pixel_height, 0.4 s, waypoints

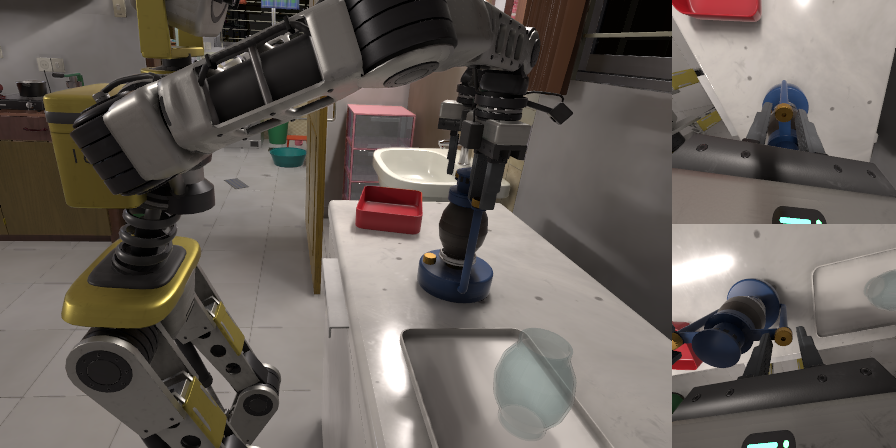R 236 207 611, 0 100 0, 9 0 -100, 35. L 251 207 768, 0 100 0, 93 0 -36, 34. Base. Camera 412, 2 40 92, 100 -5 0

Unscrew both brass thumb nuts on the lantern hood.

R480195206500612500500 L462168206500612500500 B500500500
